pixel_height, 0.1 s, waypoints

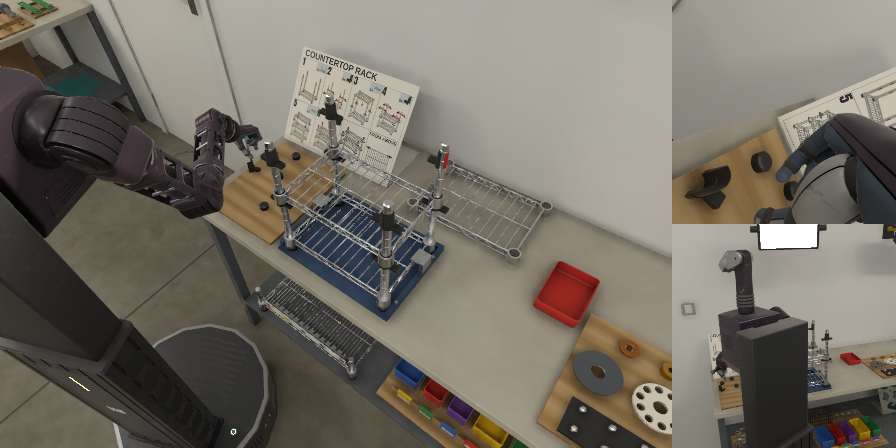R -302 840 1008, 26 96 -5, 29 -3 96, 14, tips 13 20 105, 12 58 106, 6 36 62, -8 34 55, -18 33 50. Base. Camera 934, -5 76 64, 100 6 0

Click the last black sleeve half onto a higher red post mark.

R251152081497499502501t501500500i500500500r500500500l500500500 B500500500
